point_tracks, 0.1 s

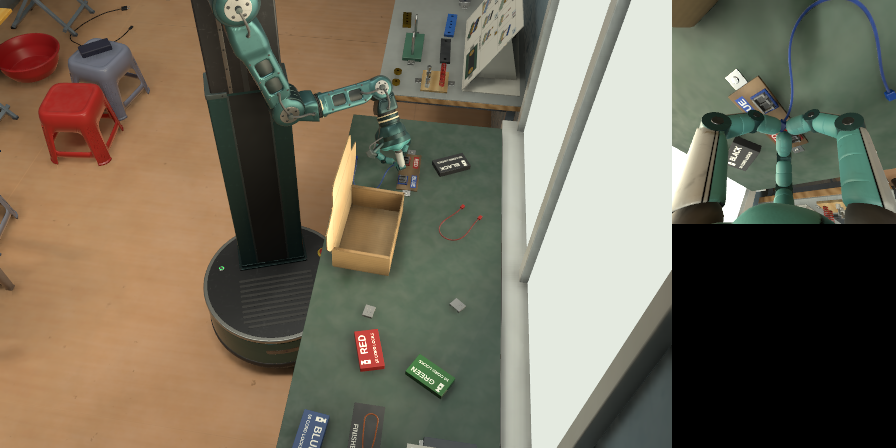R 176 -176 1884, 17 62 77, -30 -71 63, 8, tips 0 -13 136, 11 6 136, -10 6 136. Base. Camera 2180, -2 -64 -76
0: (391.0, 133.2, 1.791)
1: (396.8, 166.0, 1.875)
2: (393.3, 159.7, 1.892)
3: (0.000, -0.013, 0.136)
4: (0.011, 0.006, 0.136)
5: (-0.010, 0.006, 0.136)
base: (0.000, 0.000, 0.000)

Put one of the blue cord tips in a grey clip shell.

0: (398.5, 136.8, 1.782)
1: (399.6, 169.7, 1.868)
2: (399.0, 164.9, 1.881)
3: (0.000, -0.009, 0.134)
4: (0.006, 0.003, 0.133)
5: (-0.006, 0.003, 0.133)
